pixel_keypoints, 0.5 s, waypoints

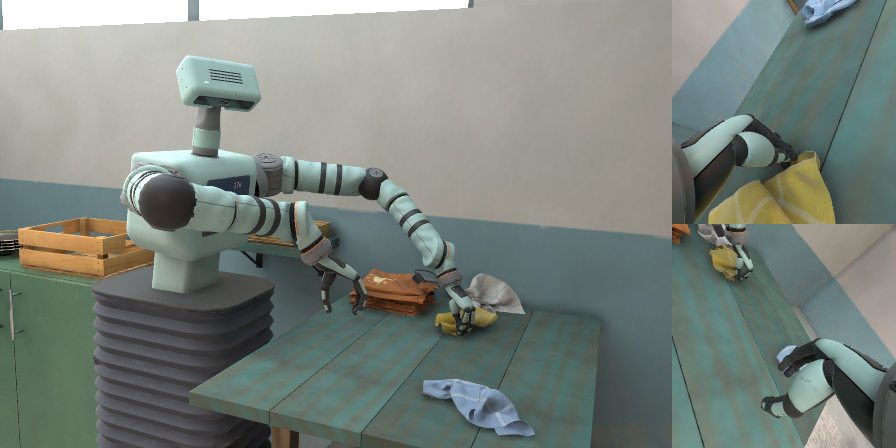R 12 169 1260, -2 99 16, 100 2 1, 40, tips 13 13 104, 18 66 105, 4 66 105. L 310 269 1567, -5 98 19, -65 -17 74, 0, tips 11 -45 103, 18 -40 105, 3 -40 104. Base. Camera 1324, 3 -99 -16

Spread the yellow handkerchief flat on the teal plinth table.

R507536500488623500521624500t500499500i500500501m500500500 L626586498620653497626656497t508466477i497523486m501512493 B500500500
